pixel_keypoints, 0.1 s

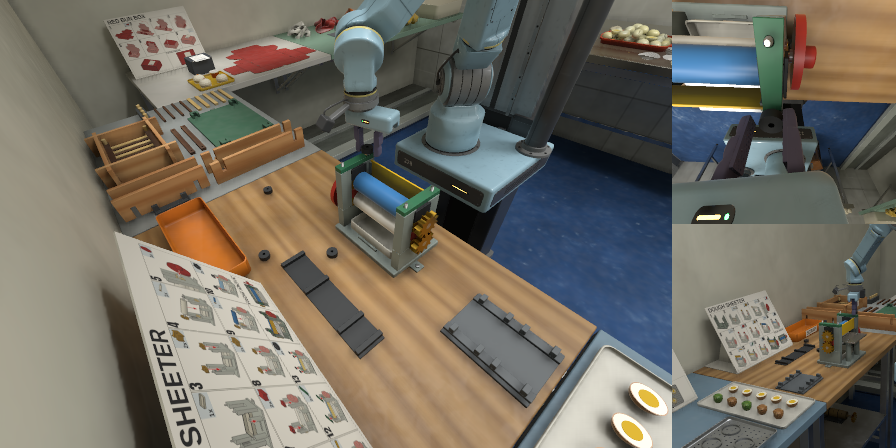R 56 -170 657, 9 72 69, -79 -37 49, 34. Base. Camera 539, -6 -71 -70

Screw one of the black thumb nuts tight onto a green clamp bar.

R523298496529384511521382483 B500500500
